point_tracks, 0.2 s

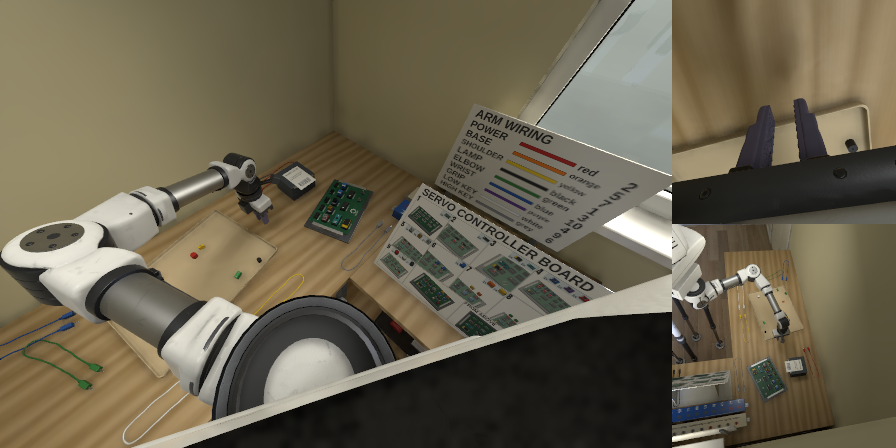R -252 -19 769, 0 57 82, 79 50 -35, 20. Base. Head -15 55. Camera 690, 0 -57 -82
0: (250.7, 193.6, 0.671)
1: (257.6, 214.5, 0.776)
2: (265.6, 220.2, 0.762)
base: (0.000, 0.000, 0.000)
head: (-0.262, 0.959)

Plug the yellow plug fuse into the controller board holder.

0: (226.3, 200.9, 0.654)
1: (236.9, 221.1, 0.760)
2: (244.3, 227.5, 0.745)
